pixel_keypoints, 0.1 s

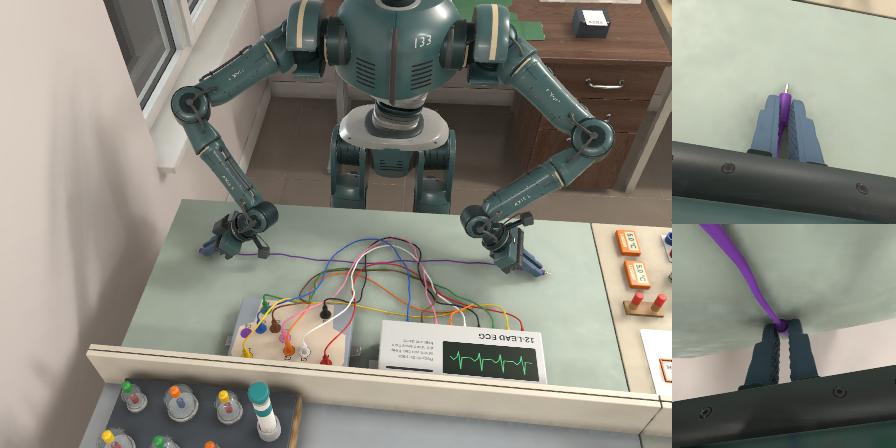R -327 63 1488, -74 38 56, -12 74 -66, 11. L 480 108 1404, 77 55 32, -24 73 -64, 11. Base. Camera 1145, -4 -67 -74

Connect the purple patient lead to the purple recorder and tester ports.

R402504494373526492371535497 L662521497695567499696557494
